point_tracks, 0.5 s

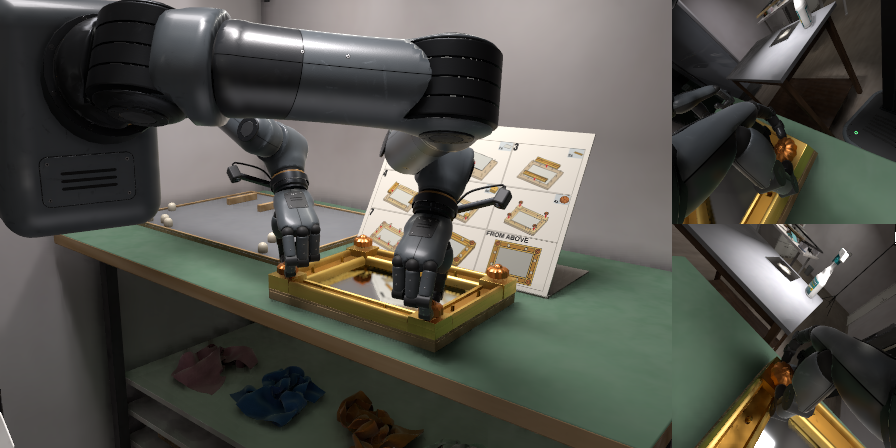R 127 124 918, -1 97 23, -47 20 -86, 18, tips 17 22 108, 26 70 109, 6 43 75, -13 41 67. L -75 80 1088, 0 97 24, -33 -23 92, 19, tips 17 -22 108, 26 -70 109, 6 -44 75, -13 -40 67. Base. Camera 393, 1 -97 -25
0: (429.6, 228.4, 0.890)
1: (430.9, 307.5, 0.935)
2: (421.3, 316.3, 0.902)
3: (0.017, 0.022, 0.108)
4: (0.026, 0.070, 0.109)
5: (0.006, 0.043, 0.075)
6: (-0.013, 0.041, 0.067)
10: (288.7, 200.2, 1.059)
11: (286.6, 268.0, 1.105)
12: (292.8, 274.8, 1.070)
13: (0.017, -0.022, 0.108)
14: (0.026, -0.070, 0.109)
15: (0.006, -0.044, 0.075)
16: (-0.013, -0.040, 0.067)
base: (0.000, 0.000, 0.000)

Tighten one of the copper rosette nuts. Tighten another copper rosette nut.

0: (430.3, 228.3, 0.892)
1: (431.9, 310.1, 0.926)
2: (420.6, 313.3, 0.914)
3: (0.019, 0.040, 0.101)
4: (0.025, 0.053, 0.101)
5: (0.006, 0.043, 0.069)
6: (-0.013, 0.041, 0.061)
10: (289.1, 201.0, 1.056)
11: (290.4, 270.2, 1.095)
12: (288.0, 274.3, 1.074)
13: (0.019, -0.041, 0.102)
14: (0.025, -0.054, 0.102)
15: (0.006, -0.044, 0.069)
16: (-0.013, -0.040, 0.061)
